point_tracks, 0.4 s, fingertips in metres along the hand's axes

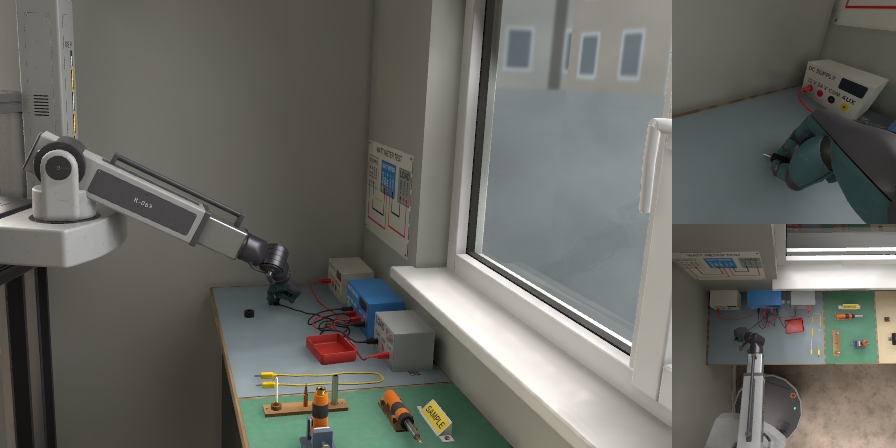R -177 222 2033, -40 76 51, 67 -13 73, 0, tips 17 38 122, 16 60 122, 7 32 75, -8 28 68, -17 30 59. Base. Camera 678, 4 -98 -22
0: (288.9, 269.5, 1.971)
1: (271.1, 300.3, 2.025)
2: (276.2, 298.9, 2.040)
3 thumb: (0.017, 0.038, 0.122)
4 index: (0.016, 0.060, 0.122)
5 middle: (0.007, 0.032, 0.075)
6 ring: (-0.008, 0.028, 0.068)
7 little: (-0.017, 0.030, 0.059)
base: (0.000, 0.000, 0.000)

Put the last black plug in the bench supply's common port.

0: (287.3, 260.2, 1.960)
1: (271.5, 290.4, 2.022)
2: (277.7, 289.7, 2.034)
3 thumb: (0.016, 0.047, 0.119)
4 index: (0.017, 0.051, 0.120)
5 middle: (0.007, 0.032, 0.071)
6 ring: (-0.008, 0.028, 0.063)
7 little: (-0.016, 0.031, 0.058)
